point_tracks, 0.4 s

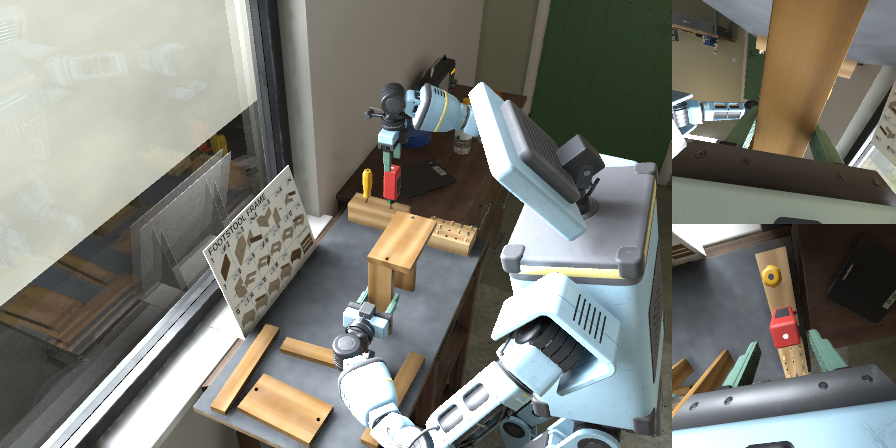R 170 -190 1796, 5 76 65, 43 -60 67, 68. L 120 183 1542, 44 -58 69, -90 -25 36, 64. Base. Camera 2078, -4 -78 -62
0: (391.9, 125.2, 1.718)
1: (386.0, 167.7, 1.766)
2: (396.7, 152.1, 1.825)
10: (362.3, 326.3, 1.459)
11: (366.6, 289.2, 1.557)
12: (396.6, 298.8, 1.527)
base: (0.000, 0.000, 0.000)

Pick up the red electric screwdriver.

0: (392.5, 134.3, 1.743)
1: (386.0, 176.1, 1.789)
2: (396.8, 161.2, 1.849)
10: (362.5, 326.4, 1.460)
11: (368.5, 289.9, 1.556)
12: (394.9, 298.4, 1.529)
